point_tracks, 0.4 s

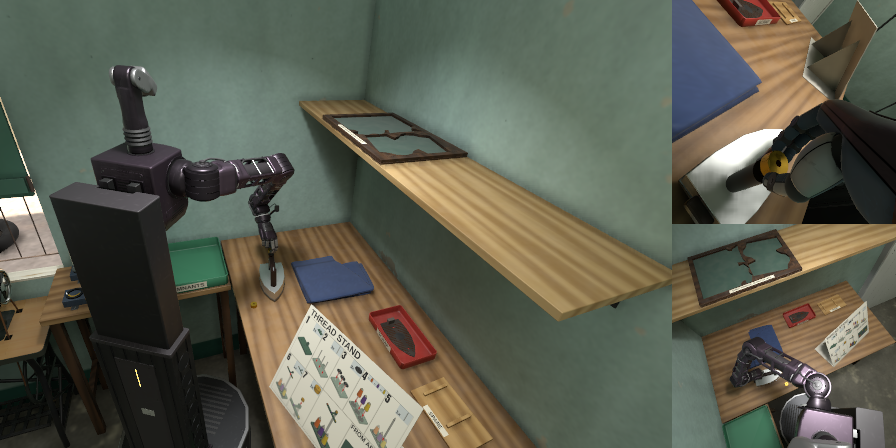R -266 102 1531, -8 85 52, 52 48 -71, 18, tips 12 23 104, 19 54 105, 5 53 105, -9 36 47, -18 35 43. Base. Camera 1048, 8 -85 -51
0: (270.1, 222.9, 1.469)
1: (268.5, 245.4, 1.545)
2: (272.2, 250.3, 1.518)
3: (0.012, 0.023, 0.104)
4: (0.019, 0.054, 0.105)
5: (0.005, 0.053, 0.105)
6: (-0.009, 0.036, 0.047)
7: (-0.018, 0.035, 0.043)
base: (0.000, 0.000, 0.000)

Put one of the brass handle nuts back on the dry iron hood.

0: (270.0, 224.6, 1.473)
1: (269.1, 247.8, 1.544)
2: (271.3, 250.9, 1.527)
3: (0.012, 0.035, 0.101)
4: (0.019, 0.049, 0.103)
5: (0.005, 0.046, 0.103)
6: (-0.009, 0.036, 0.046)
